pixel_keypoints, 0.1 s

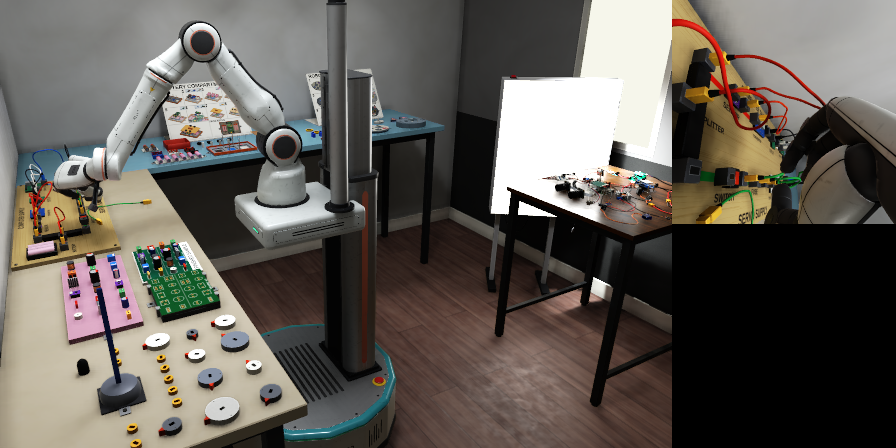R -783 -83 1687, -13 35 93, -97 -23 -5, 5, tips 24 48 154, 26 86 157, 9 61 98, -14 58 86, -31 56 79. Base. Camera 1516, -2 -92 -39

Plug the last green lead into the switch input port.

R245428504257459501245456498t499496500i499504500m500500507r500500507l501500505 B500500500
